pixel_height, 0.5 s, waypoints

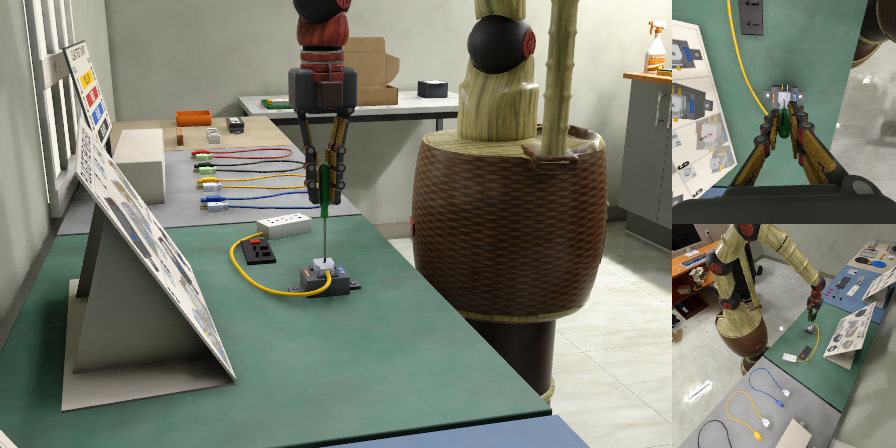R -21 260 1053, 0 100 -1, 95 1 31, 15. Base. Camera 419, 0 29 96, 100 1 0

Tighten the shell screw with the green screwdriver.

R324192155500630499492 B500500500
